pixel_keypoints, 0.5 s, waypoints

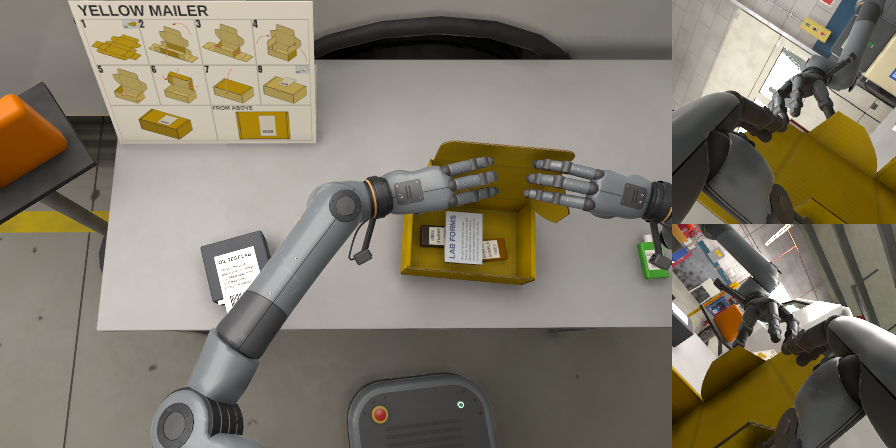R 355 -51 834, -65 -19 73, -72 -13 -68, 96, tips 18 -11 122, 29 106 123, 6 107 125, -18 107 121. L 199 -56 832, 65 -18 74, -73 11 67, 96, tips 19 10 122, 29 -105 124, 6 -107 124, -18 -107 121. Base. Camera 1014, 1 -25 -97

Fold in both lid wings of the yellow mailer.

R819445512744449504723448492t499500501i501501500m500500500r500500500 L547438509570444502627444490t499498500i500498499m500500500r500501500 B500500500
